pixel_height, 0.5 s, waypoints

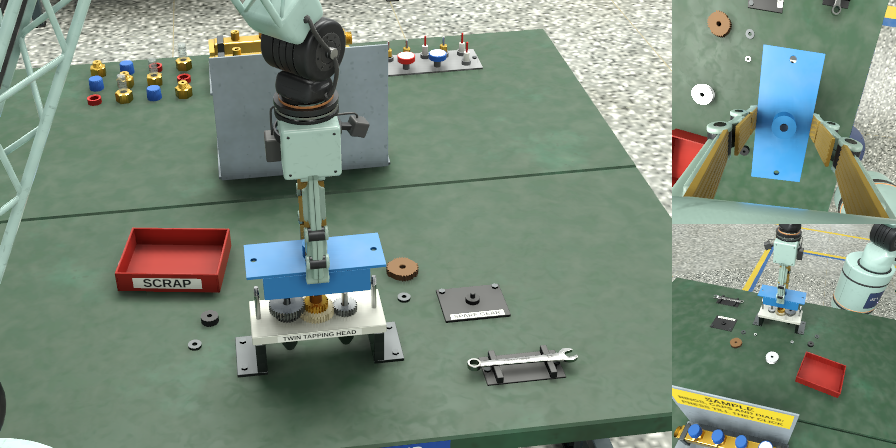R -61 940 1301, 0 100 0, 12 0 -99, 83. Base. Camera 1137, -2 57 82, 100 3 0

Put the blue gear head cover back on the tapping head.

R315282136500500500491 B500500500
